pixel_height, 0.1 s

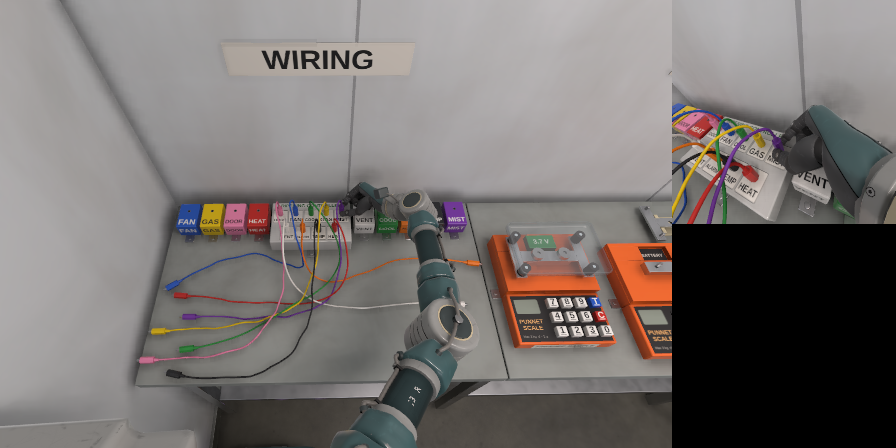R 31 847 595, -72 69 -9, -14 -2 99, 1, tips 18 36 124, 16 59 126, 6 45 62, -10 43 56, -22 42 51. Base. Camera 910, 1 84 54, 100 -1 0

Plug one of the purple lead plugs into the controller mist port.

R343213050499499499499t501527488i507468484m500500501r500500500l501500500 B500500500
